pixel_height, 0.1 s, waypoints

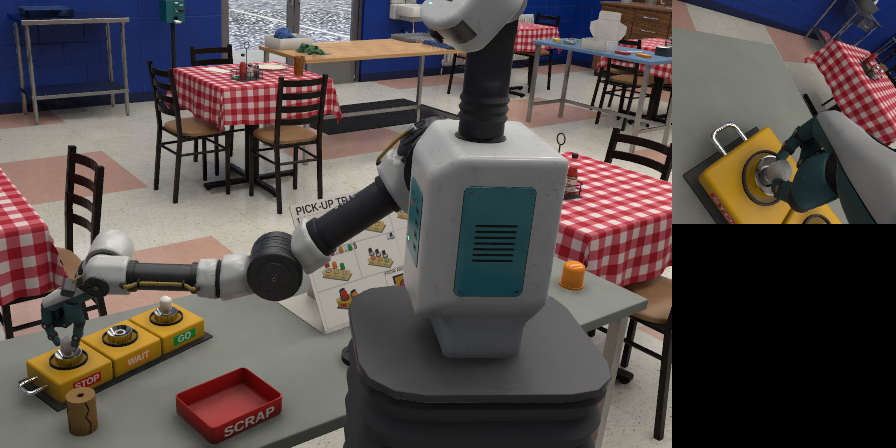R -488 757 1253, 0 100 0, -95 0 30, 9, tips 10 30 124, 18 63 125, 6 45 69, -10 41 62, -21 41 56. Base. Camera 854, 2 37 93, 100 -4 0

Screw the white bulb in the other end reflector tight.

R065339097500500500507t505495500i497506500m500500500r500500500l500500500 B500500500
